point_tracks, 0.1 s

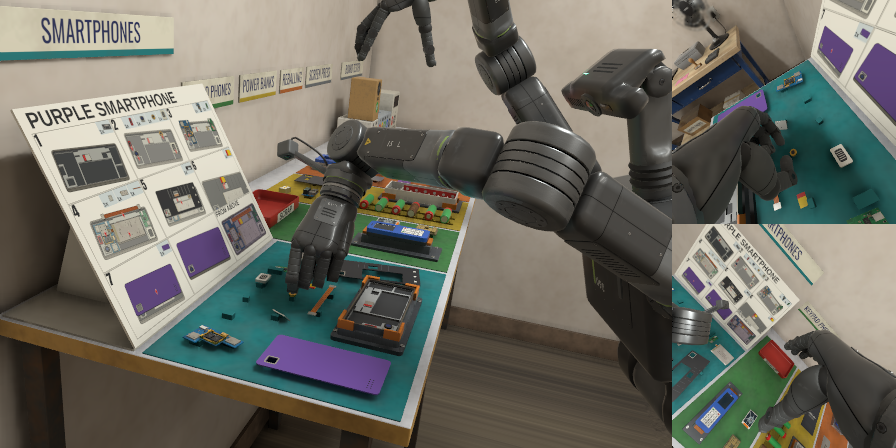R 102 -284 990, -9 94 32, -100 -10 0, 96, tips 15 -12 123, 21 106 124, 4 106 125, -13 107 122, -28 104 102. L -54 93 841, -24 91 35, 25 -30 92, 7, tips 18 -31 107, 18 -63 108, 7 -44 74, -10 -41 66, -21 -39 60. Base. Camera 386, 9 -94 -32
0: (404.5, -20.7, 0.951)
1: (429.4, 58.9, 0.990)
2: (361.2, 52.3, 0.990)
3: (0.015, -0.012, 0.123)
4: (0.021, 0.106, 0.124)
5: (0.004, 0.106, 0.125)
6: (-0.013, 0.107, 0.122)
7: (-0.028, 0.104, 0.102)
10: (316.2, 211.4, 0.798)
11: (300.2, 283.8, 0.853)
12: (294.4, 291.4, 0.828)
13: (0.018, -0.031, 0.107)
14: (0.018, -0.063, 0.108)
15: (0.007, -0.044, 0.074)
16: (-0.010, -0.041, 0.066)
17: (-0.021, -0.039, 0.060)
base: (0.000, 0.000, 0.000)

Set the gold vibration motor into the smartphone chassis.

0: (404.4, -20.6, 0.951)
1: (429.4, 58.9, 0.990)
2: (361.2, 52.4, 0.990)
10: (315.3, 212.8, 0.799)
11: (299.4, 285.0, 0.854)
12: (293.6, 292.6, 0.829)
13: (0.018, -0.030, 0.107)
15: (0.007, -0.044, 0.075)
